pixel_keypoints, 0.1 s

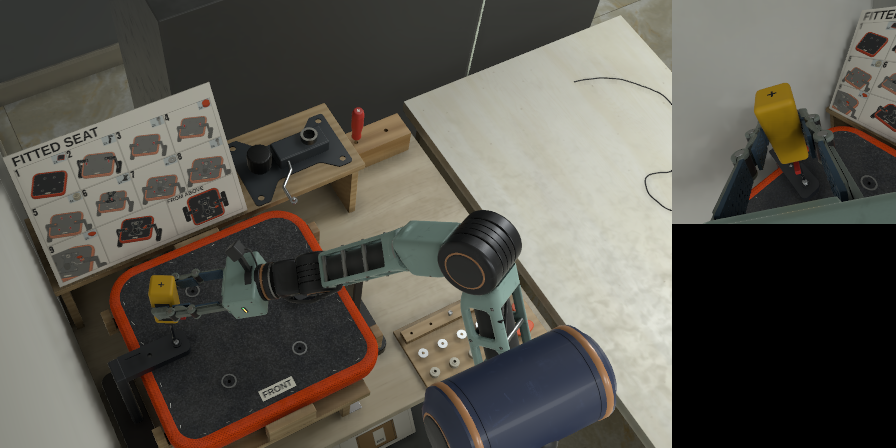R -296 130 1607, -94 17 28, 1 -84 55, 41. Base. Camera 1865, 3 -54 -84

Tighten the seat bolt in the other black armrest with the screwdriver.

R395596503331629506335594501 B500500500
